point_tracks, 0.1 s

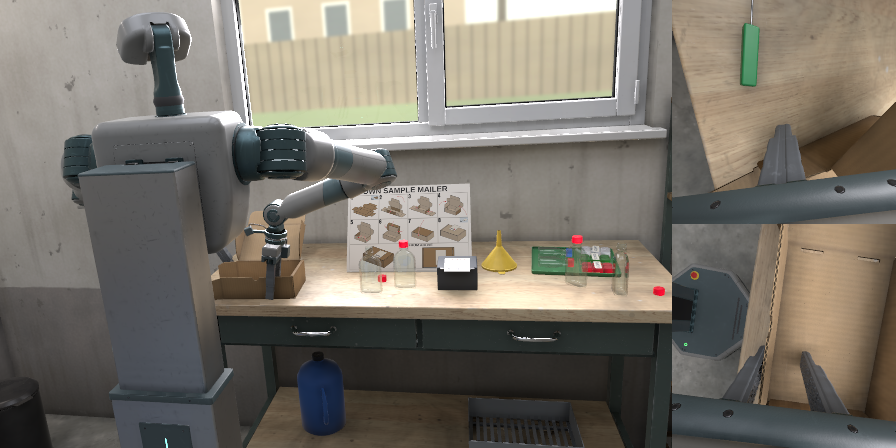R -200 214 1828, -8 96 27, 17 -25 95, 49. L -357 155 2033, 55 82 13, 81 -50 -29, 0. Base. Camera 690, -8 -96 -26
0: (273.5, 255.0, 1.795)
1: (268.4, 295.1, 1.795)
2: (274.5, 287.0, 1.861)
10: (213.0, 239.2, 2.017)
11: (235.1, 265.9, 2.030)
12: (230.8, 268.6, 2.035)
base: (0.000, 0.000, 0.000)

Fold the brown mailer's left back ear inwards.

0: (274.3, 258.8, 1.799)
1: (269.0, 298.8, 1.797)
2: (275.2, 290.7, 1.865)
10: (213.4, 242.0, 2.019)
11: (235.5, 268.6, 2.032)
12: (231.1, 271.4, 2.038)
